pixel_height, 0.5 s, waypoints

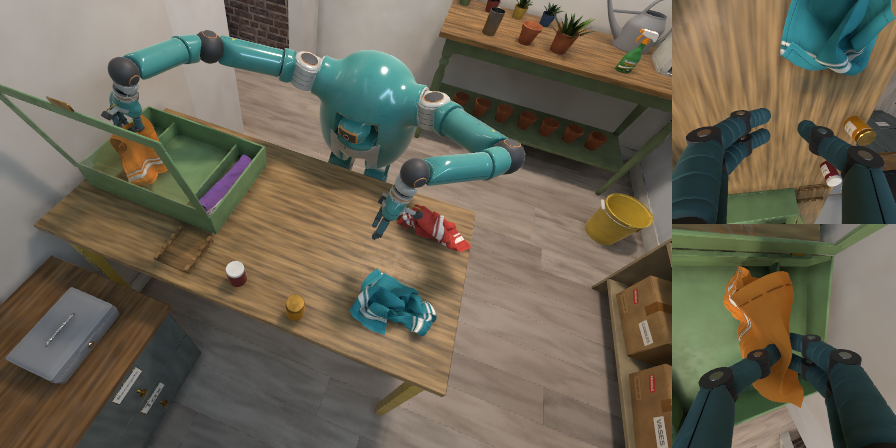R -591 776 879, -36 92 13, -86 -39 33, 0, tips 0 -11 145, 12 7 147, -12 6 146. L 200 825 571, -21 97 -7, -34 -14 -93, 26, tips 0 22 145, 12 -21 147, -12 -21 147. Base. Camera 1021, 8 81 58, 100 -9 0

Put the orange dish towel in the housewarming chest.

R126131227500500502499t500520490i500483492m500484492 L376229195500500500501t500501500i500500500m500500500 B500500500
